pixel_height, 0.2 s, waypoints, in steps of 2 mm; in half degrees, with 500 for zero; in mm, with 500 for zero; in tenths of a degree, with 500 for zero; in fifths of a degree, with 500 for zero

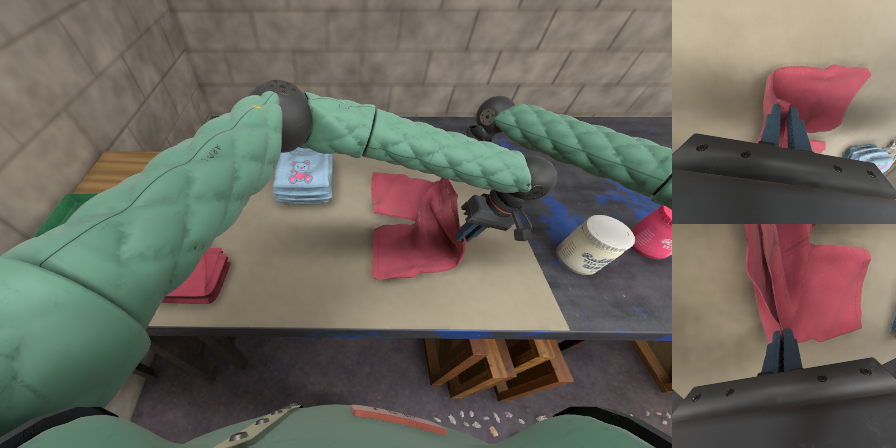R 328 607 659, -31 95 0, -95 -31 0, 3. L 319 607 432, -32 95 0, -95 -32 1, 11. Base. Head 0 52. Camera 1522, 0 79 61, 100 0 0

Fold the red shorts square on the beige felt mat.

R450178449500500502497 L468239448501500501495 B500500500
